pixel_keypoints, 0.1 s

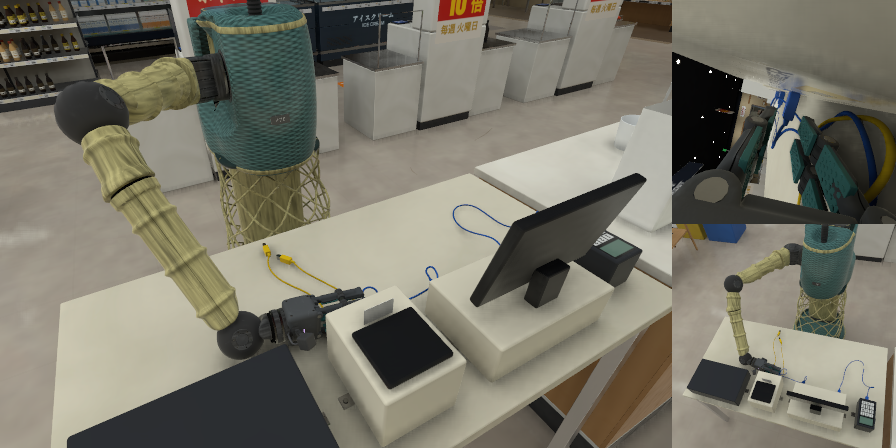R 41 167 793, 94 -17 29, -3 81 58, 29. Base. Camera 1444, -3 -81 -58

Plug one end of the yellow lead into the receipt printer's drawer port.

R450627474510605493504631489 B500500500
